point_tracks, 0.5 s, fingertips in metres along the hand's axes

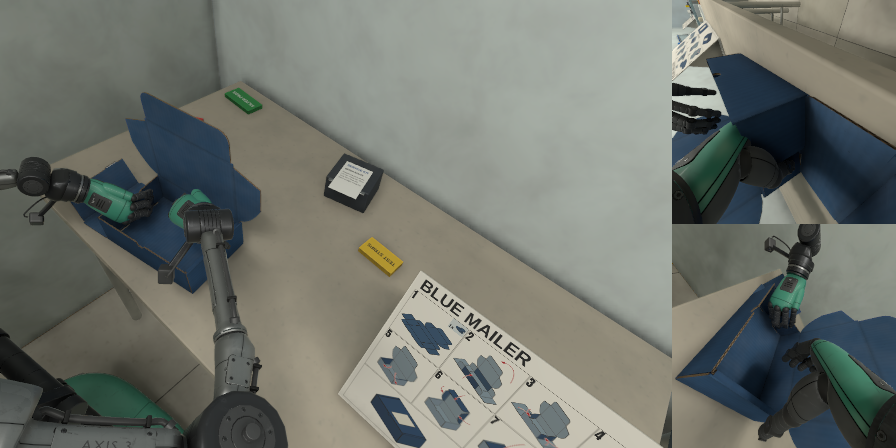R -274 11 823, 8 27 96, -81 -54 22, 92, tips 15 -12 123, 21 94 126, 4 94 125, -13 95 122, -28 95 107. L -453 -47 941, 29 -18 94, -75 -66 11, 0, tips 16 -39 124, 21 -53 126, 5 -49 123, -12 -45 120, -27 -49 110. Base. Camera 775, 13 -63 -76
0: (175.3, 210.8, 0.708)
1: (222.8, 243.0, 0.810)
2: (182.9, 213.7, 0.835)
3 thumb: (0.015, -0.012, 0.123)
4 index: (0.021, 0.094, 0.126)
5 middle: (0.004, 0.094, 0.125)
6 ring: (-0.013, 0.095, 0.122)
7 little: (-0.028, 0.095, 0.107)
10: (100.5, 210.9, 0.828)
11: (140.5, 200.5, 0.942)
12: (146.4, 206.0, 0.940)
13 thumb: (0.016, -0.039, 0.124)
14 index: (0.021, -0.053, 0.126)
15 middle: (0.005, -0.049, 0.123)
16 ring: (-0.012, -0.045, 0.120)
17 little: (-0.027, -0.049, 0.110)
base: (0.000, 0.000, 0.000)

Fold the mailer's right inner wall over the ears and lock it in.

0: (173.4, 186.6, 0.733)
1: (205.0, 237.7, 0.816)
2: (169.7, 210.3, 0.846)
3 thumb: (0.015, -0.007, 0.124)
4 index: (0.021, 0.095, 0.126)
6 ring: (-0.013, 0.095, 0.121)
7 little: (-0.028, 0.096, 0.107)
10: (100.1, 214.8, 0.837)
11: (140.4, 203.0, 0.949)
12: (146.2, 208.5, 0.947)
13 thumb: (0.020, -0.070, 0.108)
14 index: (0.019, -0.033, 0.117)
15 middle: (0.005, -0.044, 0.120)
16 ring: (-0.012, -0.044, 0.120)
